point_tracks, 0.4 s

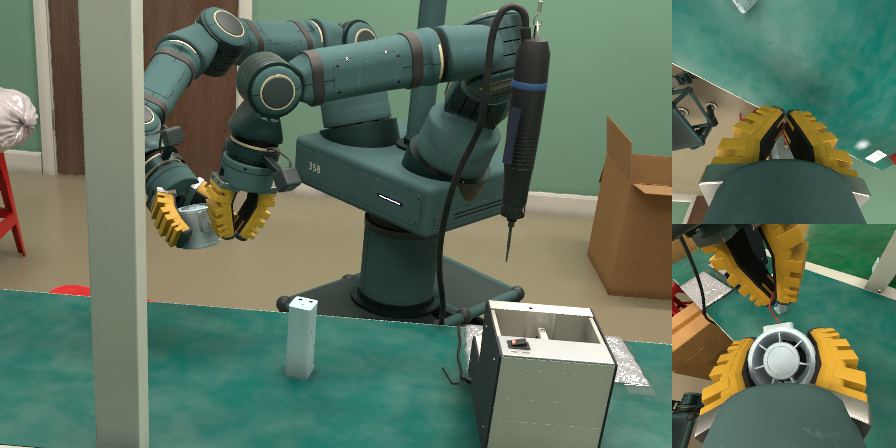R -181 7 1208, 58 71 -39, -71 23 -66, 51. L -134 6 1157, -26 91 32, -85 -7 -52, 0. Camera 615, 7 -92 -38
0: (157.6, 167.5, 1.254)
1: (223.0, 222.3, 1.231)
2: (180.6, 234.3, 1.184)
10: (253.7, 141.0, 1.119)
11: (225.1, 226.8, 1.152)
12: (239.1, 227.8, 1.162)

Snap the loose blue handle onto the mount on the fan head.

0: (157.0, 165.1, 1.249)
1: (218.1, 223.6, 1.226)
2: (181.5, 233.8, 1.186)
10: (237.3, 138.5, 1.118)
11: (223.8, 229.0, 1.149)
12: (237.0, 227.3, 1.161)
